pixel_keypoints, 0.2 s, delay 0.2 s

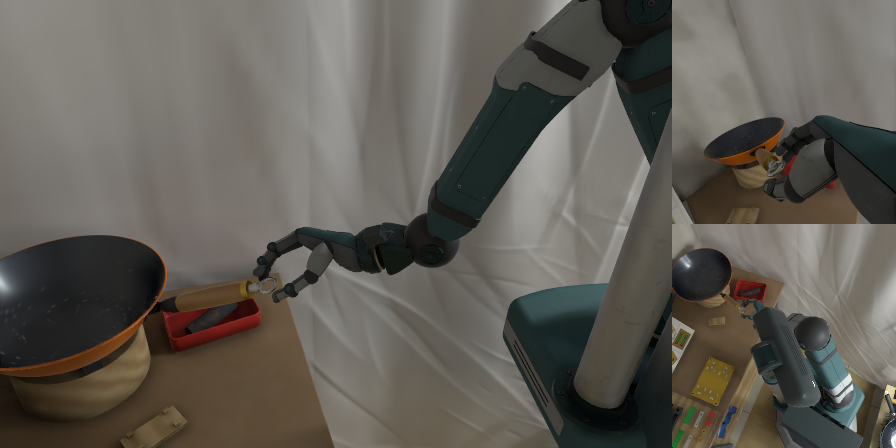R -93 85 745, -76 64 -9, -54 -55 64, 35, tips 15 21 125, 24 72 125, 7 72 125. Base. Camera 1468, 1 -85 -52

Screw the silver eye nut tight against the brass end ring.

R485500420448601521421568470t500500500i500499500m500499500 B500500500
